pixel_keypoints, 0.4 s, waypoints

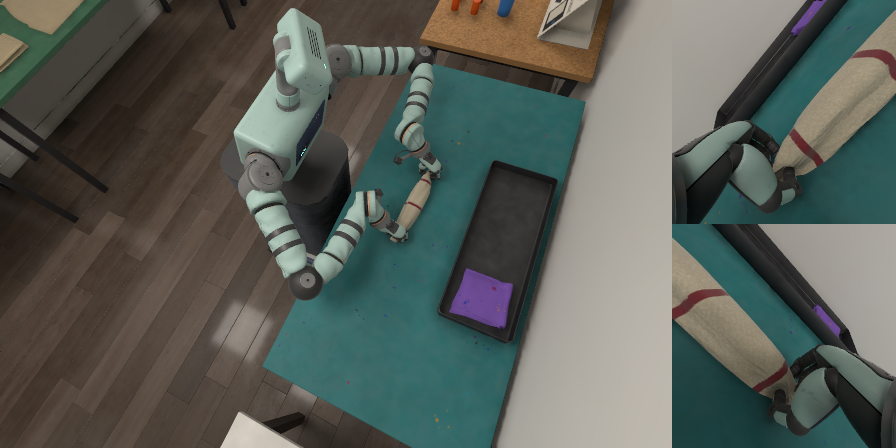R 196 46 1191, 11 41 91, 86 42 -29, 0, tips 15 30 90, 16 43 92, 6 36 55. L 325 -163 1271, 11 41 91, -86 -42 29, 0, tips 15 -28 90, 16 -44 91, 5 -37 54. Base. Camera 1117, -10 -41 -91

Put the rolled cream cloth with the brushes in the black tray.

R562490471556511475564517472t501511495i502489493m500501498 L599391473590419476598425474t501488494i502511494m500499499 B500501500
